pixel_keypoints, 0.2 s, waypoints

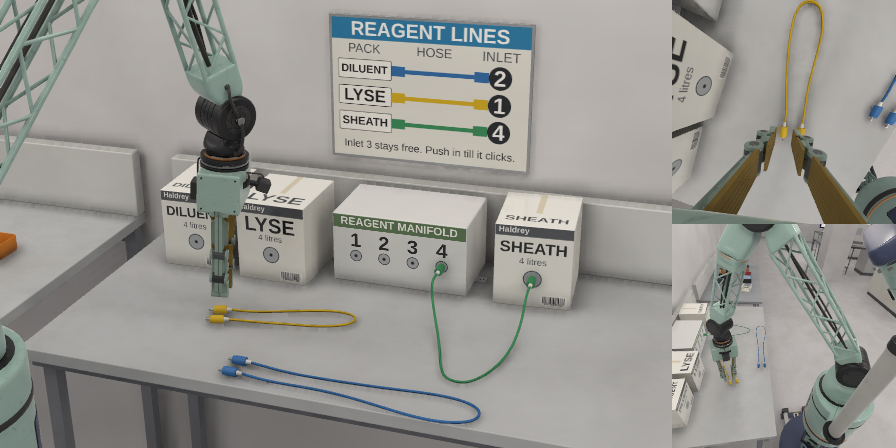R -220 109 2160, -6 91 40, -10 39 -91, 31. Base. Camera 1909, -2 -92 -39

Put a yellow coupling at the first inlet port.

R388498500389574500384591500 B500500500
